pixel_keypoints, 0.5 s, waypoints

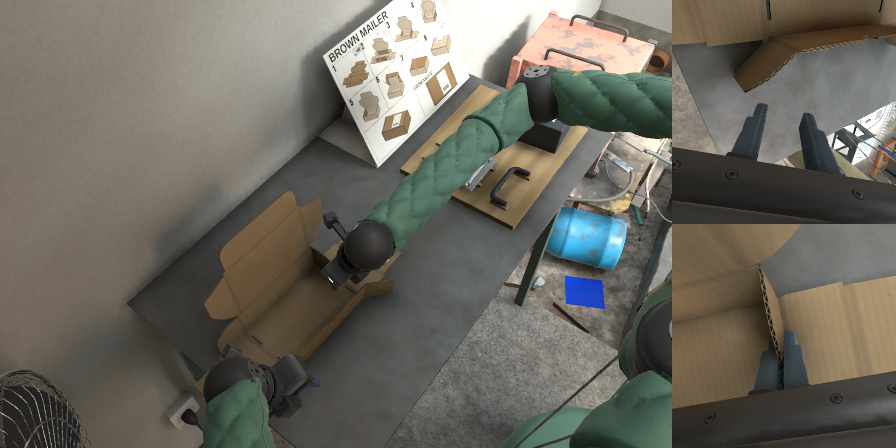R -7 102 1219, -31 30 90, 65 -62 44, 3. L -54 284 1000, 42 26 87, 73 -67 -15, 35. Camera 1041, -6 -61 -79

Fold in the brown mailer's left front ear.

R515553507491580505500567507 L428768544470739544457770540
